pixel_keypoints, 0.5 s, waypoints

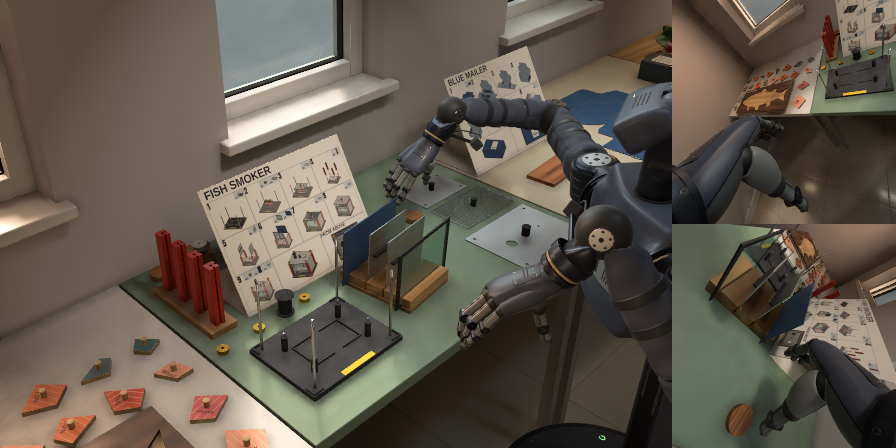R 192 -85 1909, -16 70 69, -68 43 -59, 96, tips 15 -12 123, 21 106 124, 4 106 125, -13 107 122, -28 104 102. L 252 163 1116, 1 85 53, 99 5 -10, 96, tips 15 12 123, 21 -106 124, 4 -106 125, -13 -107 122, -28 -104 102. Base. Camera 1062, -1 -85 -53

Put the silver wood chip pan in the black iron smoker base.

R584396501587436501559464501r500500500 L673565502703666501624660502 B610493426
